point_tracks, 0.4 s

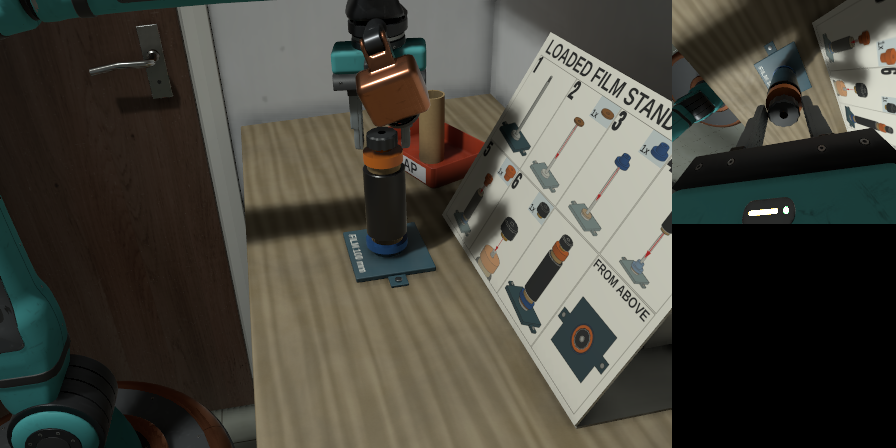R 60 -111 837, 8 85 53, 99 -1 -12, 48. Camera 1391, -8 -85 -53
0: (377.5, 43.9, 0.774)
1: (355.0, 137.2, 0.841)
2: (408.0, 135.7, 0.833)

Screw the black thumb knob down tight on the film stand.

0: (377.1, 44.4, 0.775)
1: (366.8, 147.2, 0.815)
2: (395.2, 127.2, 0.860)
